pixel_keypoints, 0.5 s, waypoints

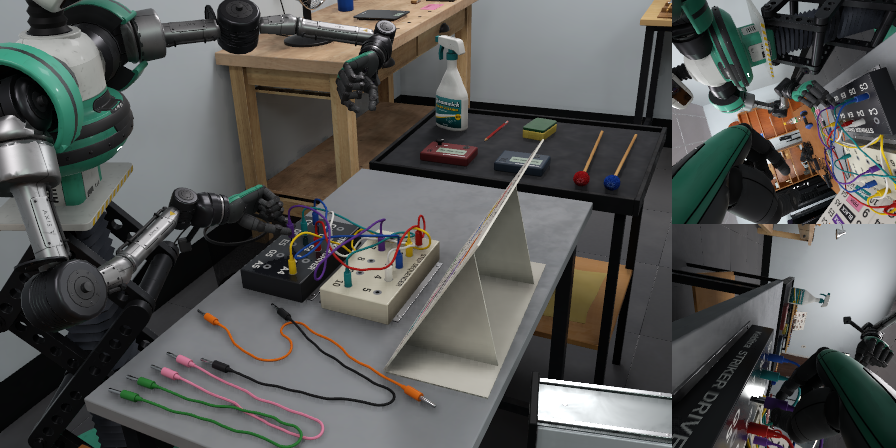R -100 7 1449, 90 44 6, 22 -57 79, 1, tips 14 36 124, 16 59 127, 6 45 63, -10 43 56, -22 42 51. L 58 -248 1506, 27 77 -58, 96 -17 21, 8, tips 15 -30 124, 15 -63 125, 6 -43 74, -10 -40 66, -22 -39 59. Base. Camera 1550, -7 -89 -46

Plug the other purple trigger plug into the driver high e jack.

R397467501449509502451503499t498500500i500499500m500500500r500500500l501499501 L511270500534323500519325499t500500500i500500501m500500500r500500499l501499499 B500500500
